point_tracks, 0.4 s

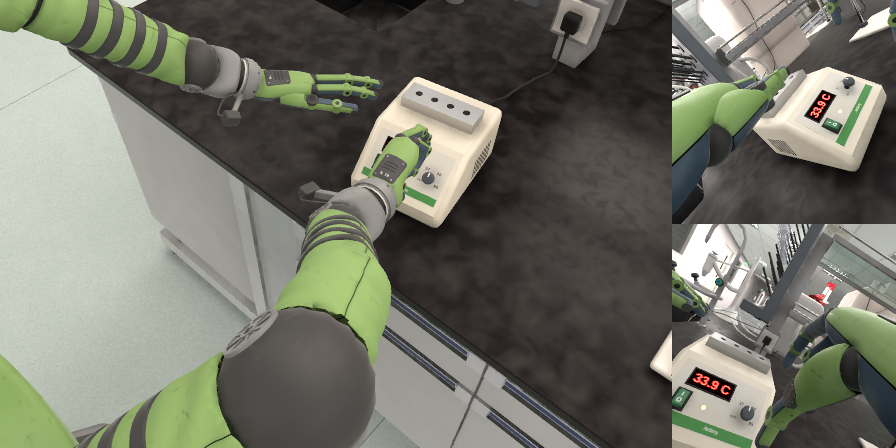R 120 -83 960, 37 2 93, 45 -88 -16, 49, tips 15 -4 144, 15 85 144, 6 34 80. L -35 -174 1091, 37 44 82, -90 39 20, 28, tips 63 -122 85, 27 -158 116, 4 -173 120. Camera 885, 0 -62 -79
0: (389.3, 161.1, 0.849)
1: (401.0, 189.3, 0.966)
2: (421.3, 150.4, 0.955)
3: (0.015, -0.004, 0.144)
4: (0.015, 0.085, 0.144)
5: (0.006, 0.034, 0.080)
10: (285.9, 83.7, 0.993)
11: (303.2, 131.6, 1.096)
12: (327.4, 120.1, 1.086)
13: (0.063, -0.122, 0.085)
14: (0.027, -0.158, 0.116)
15: (0.004, -0.173, 0.120)

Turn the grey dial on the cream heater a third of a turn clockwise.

0: (381.7, 157.9, 0.818)
1: (394.6, 187.7, 0.934)
2: (415.5, 147.4, 0.924)
3: (0.015, -0.003, 0.144)
10: (267.4, 75.8, 0.973)
11: (285.8, 125.9, 1.076)
12: (311.5, 113.7, 1.066)
14: (0.027, -0.162, 0.112)
15: (0.004, -0.174, 0.119)
